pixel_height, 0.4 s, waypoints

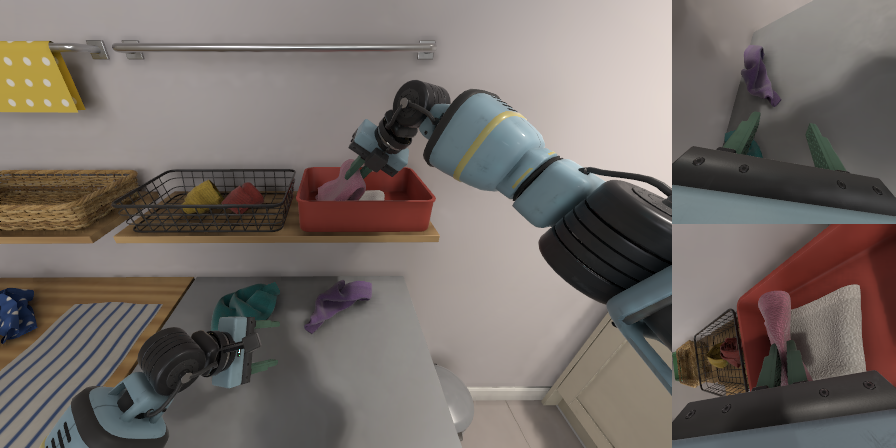R 39 201 566, -49 74 45, 84 55 1, 9. L -138 499 354, 50 64 58, 1 67 -74, 65. Base. Head 0 30. Camera 613, 0 50 87, 100 0 0

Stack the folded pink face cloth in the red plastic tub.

R363183394500500485496 L271342114 B500500500 E500501
